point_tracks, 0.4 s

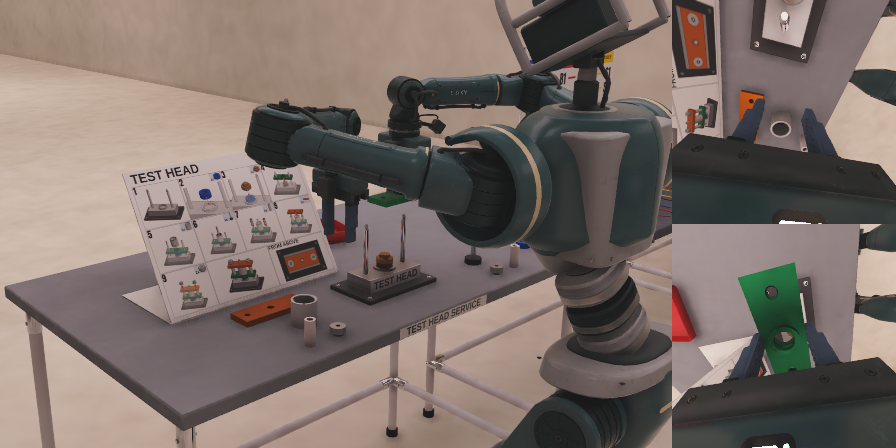R 139 -68 1686, -1 95 30, 67 23 -70, 53. L 7 16 1543, 0 95 30, 67 22 -71, 50. Base. Camera 628, 0 -95 -30
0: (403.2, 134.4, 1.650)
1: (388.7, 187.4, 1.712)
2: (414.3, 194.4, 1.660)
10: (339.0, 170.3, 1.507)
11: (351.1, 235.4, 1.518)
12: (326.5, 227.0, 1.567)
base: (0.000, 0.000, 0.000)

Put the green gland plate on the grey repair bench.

0: (426.3, 139.7, 1.728)
1: (413.4, 190.6, 1.786)
2: (435.2, 196.4, 1.741)
10: (366.8, 152.5, 1.565)
11: (378.4, 215.3, 1.576)
12: (353.9, 207.8, 1.625)
